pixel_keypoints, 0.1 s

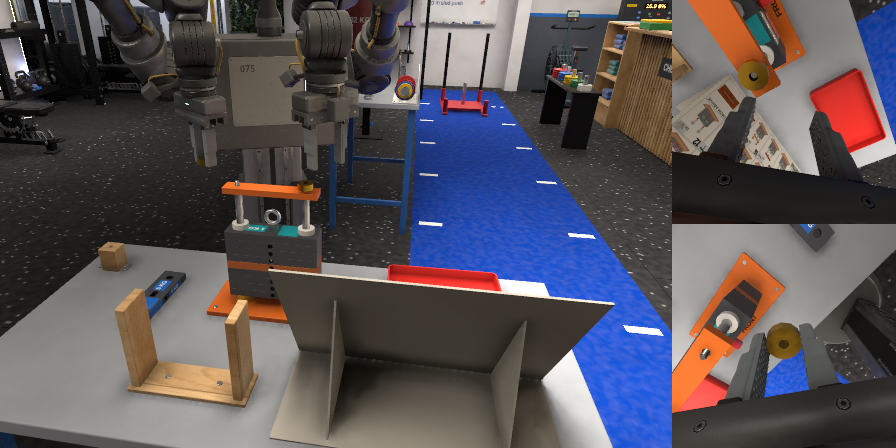R -253 -129 925, -1 90 43, -70 -32 64, 29. L -18 -116 854, 0 90 44, 79 -27 56, 50. Base. Camera 591, 1 -90 -44

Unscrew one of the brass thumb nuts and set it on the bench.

R352331518360427514359417519 L471303495488401491453409500 B500500500
